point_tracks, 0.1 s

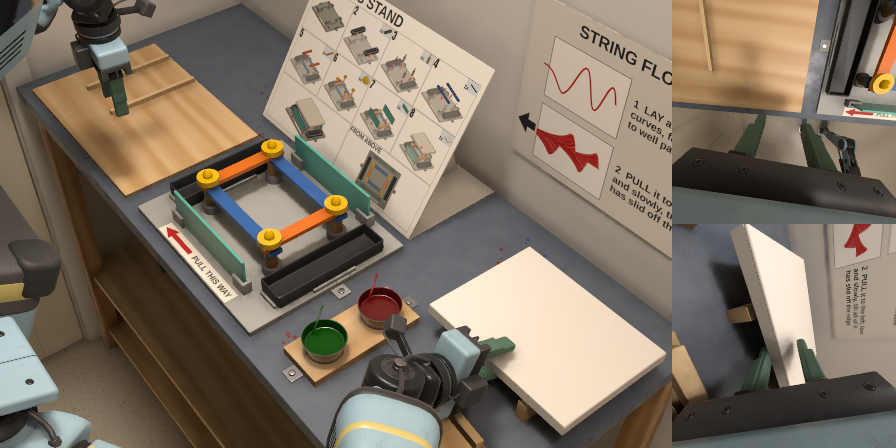R 215 179 1165, 73 -9 67, 31 -83 -46, 36. L -358 -203 1414, 1 72 70, 49 60 -63, 50. Base. Camera 995, -1 -72 -69
0: (437.3, 376.6, 1.085)
1: (488.0, 373.2, 1.178)
2: (504.7, 341.3, 1.153)
10: (99.2, 33.4, 1.330)
11: (121.3, 109.0, 1.392)
12: (106.9, 86.8, 1.436)
base: (0.000, 0.000, 0.000)

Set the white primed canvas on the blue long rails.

0: (433.9, 380.5, 1.082)
1: (492.2, 364.3, 1.167)
2: (503.2, 338.4, 1.142)
10: (99.0, 33.1, 1.330)
11: (121.2, 108.7, 1.392)
12: (106.8, 86.5, 1.436)
